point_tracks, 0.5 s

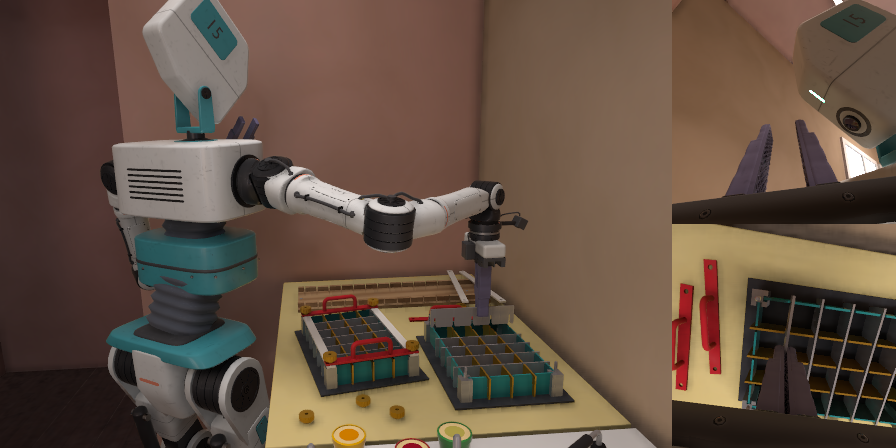R 325 192 1139, 3 98 21, 7 21 -98, 1. L -230 -261 1327, 48 -65 -59, -76 2 -64, 30. Base. Camera 1347, -3 -98 -21
0: (482.5, 257.2, 1.113)
1: (479.1, 307.3, 1.149)
2: (482.4, 310.9, 1.128)
10: (230.1, 156.0, 1.398)
11: (238.1, 121.5, 1.311)
12: (255.0, 123.5, 1.343)
base: (0.000, 0.000, 0.000)

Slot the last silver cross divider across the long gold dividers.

0: (482.8, 260.2, 1.114)
1: (479.4, 310.2, 1.149)
2: (482.7, 313.7, 1.129)
